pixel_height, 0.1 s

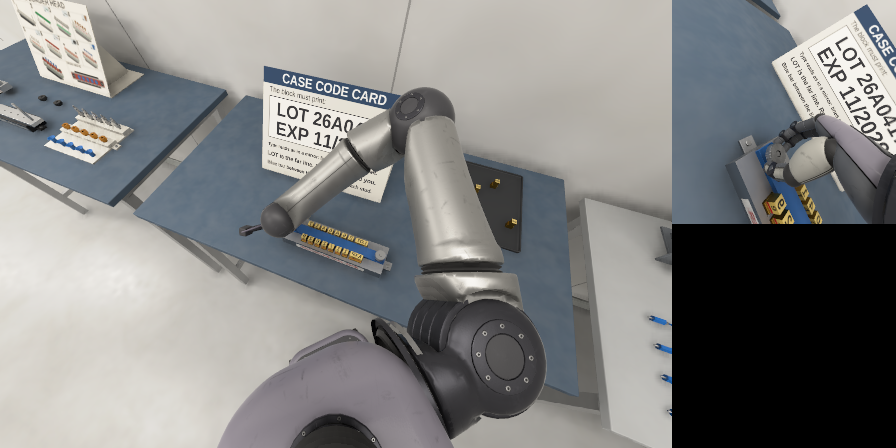R -122 586 335, -1 100 -1, 2 1 100, 22, tips 12 21 104, 20 56 105, 5 56 105, -9 35 48. Base. Head -24 61. Camera 644, 0 87 49, 100 0 0

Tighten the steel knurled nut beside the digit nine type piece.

R291221058501565499485t502512497i499494498m500495498r500500499
